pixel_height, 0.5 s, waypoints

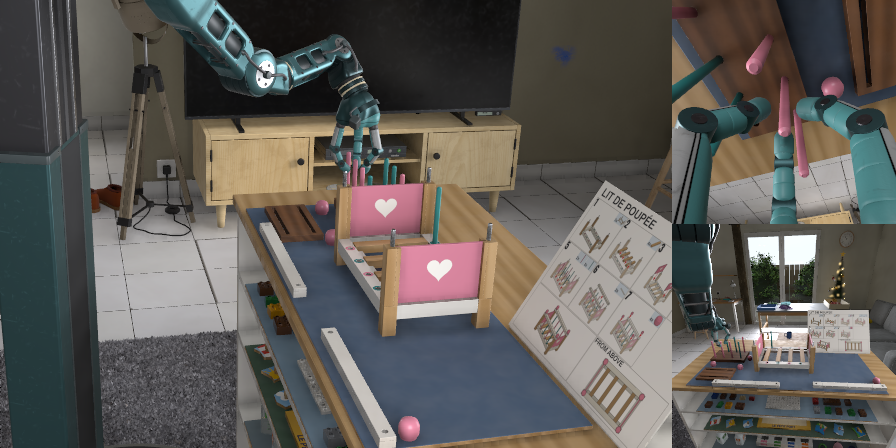R 69 663 2052, 0 100 0, -82 0 58, 26, tips 0 -22 153, 18 11 153, -19 11 153. Base. Camera 795, 1 36 93, 100 -4 0

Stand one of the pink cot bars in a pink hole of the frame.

R355164132500500500480t500510499i493495499m509494499 B500500500
